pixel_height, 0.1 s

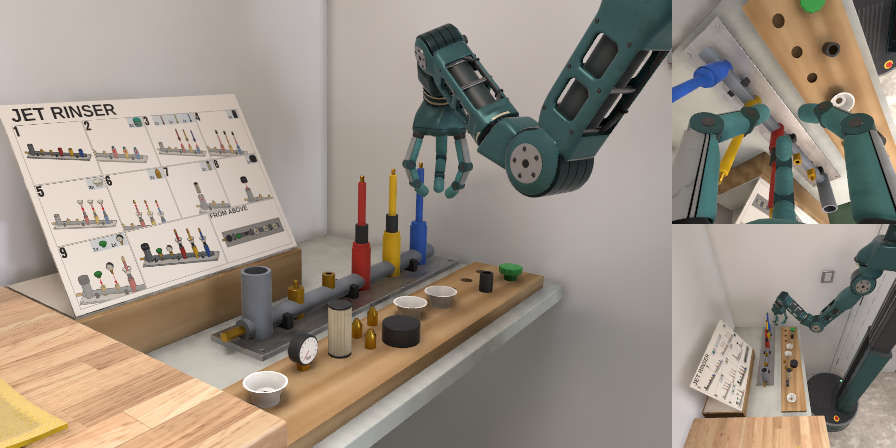R 178 213 1095, 0 100 0, -24 0 -97, 34, tips 0 -26 153, 22 13 153, -22 13 152. Base. Camera 382, 0 25 97, 100 0 0

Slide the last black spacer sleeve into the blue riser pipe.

R456209133499515499501t500500500i500500500m500501500 B500500500
